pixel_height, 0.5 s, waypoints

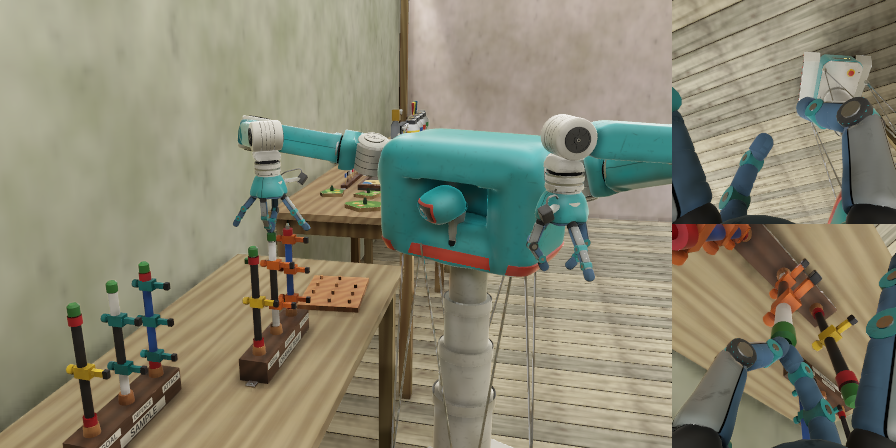R -161 405 1382, 0 100 0, -27 0 -96, 0, tips 0 -4 122, 88 0 115, 0 3 122, -87 0 116. L 367 362 984, 0 100 0, -99 0 -16, 30, tips 0 22 123, 96 0 109, 0 -22 123, -96 0 108. Base. Camera 728, -1 28 96, 100 2 0

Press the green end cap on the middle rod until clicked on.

R270232309500500500500t500525479i494500504m500467467r509500505 L556262367500500500501t500500500i500500500m500500500r500500500 B500500500
